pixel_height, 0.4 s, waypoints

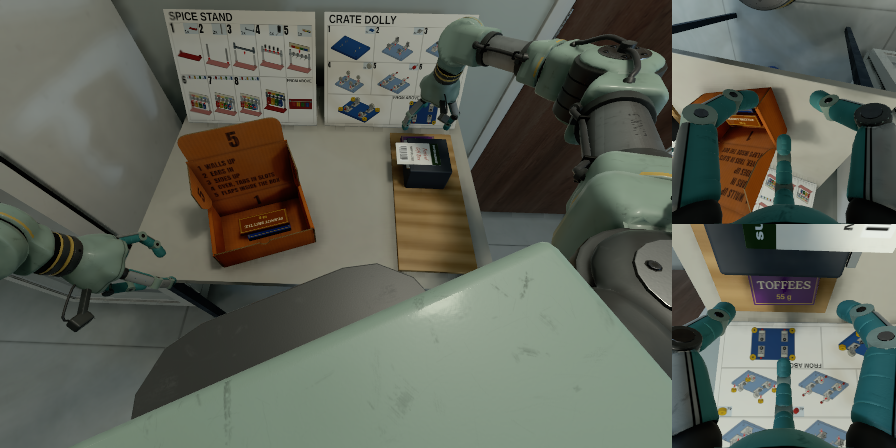R 250 555 659, 0 97 26, -86 -13 50, 97, tips 0 -63 148, 57 33 148, -35 20 150. L -346 533 195, 29 94 18, -79 34 -51, 60, tips 0 38 147, 33 -19 147, -33 -19 147. Base. Head -23 60. Camera 675, 0 87 49, 100 0 0

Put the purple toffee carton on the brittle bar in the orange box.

R417130045500500500501t500497500i503502500m507496500 L154271141500500500501t500500500i500500500m500499500 B500500500 E501500
